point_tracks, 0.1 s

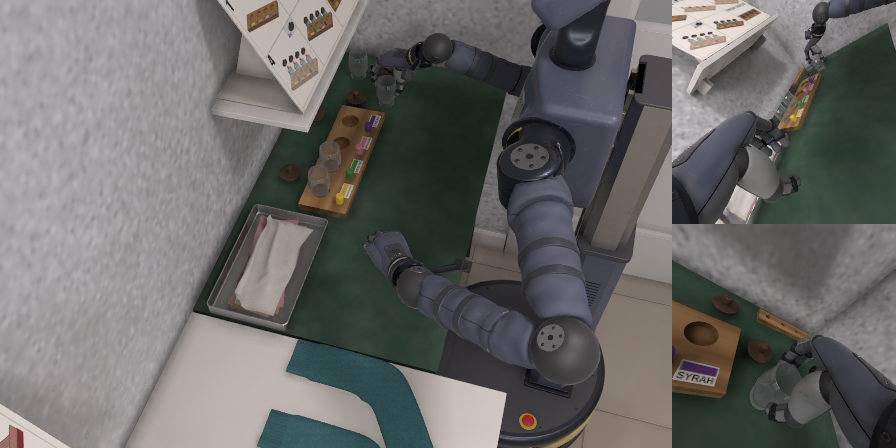R 136 -372 1943, -10 53 84, -80 -54 25, 48, tips 15 14 125, 23 77 126, 6 76 126, -10 40 66, -22 39 60. L 112 74 1477, -6 32 95, 31 91 -29, 40, tips 15 -19 124, 21 -74 125, 4 -74 126, -13 -75 122, -28 -77 110. Base. Camera 1372, -5 -61 -79
0: (393.0, 52.4, 1.842)
1: (396.1, 91.0, 1.935)
2: (375.4, 78.6, 1.952)
3: (0.015, 0.014, 0.125)
4: (0.023, 0.077, 0.126)
5: (0.006, 0.076, 0.126)
6: (-0.010, 0.040, 0.066)
7: (-0.022, 0.039, 0.060)
10: (398.4, 241.8, 1.364)
11: (394.7, 272.7, 1.469)
12: (385.0, 245.6, 1.486)
13: (0.015, -0.019, 0.124)
14: (0.021, -0.074, 0.125)
15: (0.004, -0.074, 0.126)
16: (-0.013, -0.075, 0.122)
17: (-0.028, -0.077, 0.110)
base: (0.000, 0.000, 0.000)

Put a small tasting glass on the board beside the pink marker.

0: (393.0, 52.4, 1.842)
1: (393.6, 89.6, 1.937)
2: (377.9, 80.1, 1.950)
3: (0.016, 0.026, 0.123)
4: (0.023, 0.073, 0.125)
5: (0.006, 0.072, 0.124)
6: (-0.010, 0.040, 0.063)
7: (-0.021, 0.039, 0.057)
10: (398.4, 241.9, 1.364)
11: (394.7, 272.7, 1.469)
12: (385.0, 245.7, 1.486)
13: (0.015, -0.020, 0.124)
15: (0.004, -0.074, 0.125)
17: (-0.027, -0.076, 0.109)
